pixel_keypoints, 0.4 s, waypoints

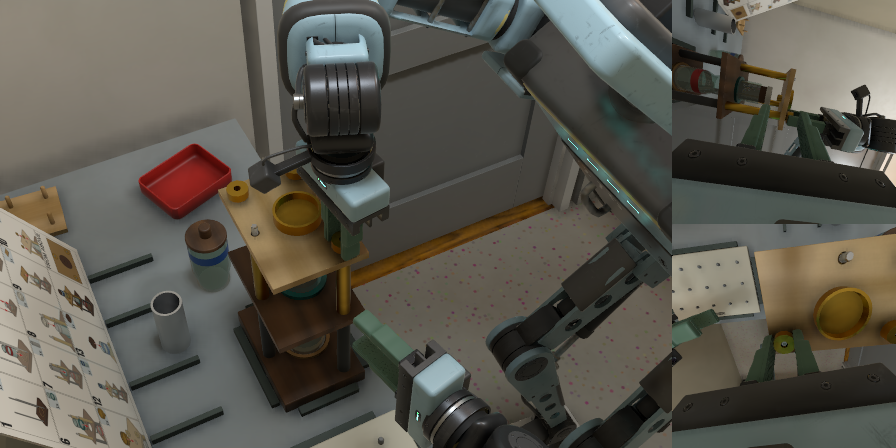R 7 17 1007, 1 66 75, -55 -63 55, 24. L 33 120 957, -64 -57 51, -1 -66 -75, 36. Camera 1066, -1 -66 -75

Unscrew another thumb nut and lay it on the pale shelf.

R505409502521522513488519491 L607777500
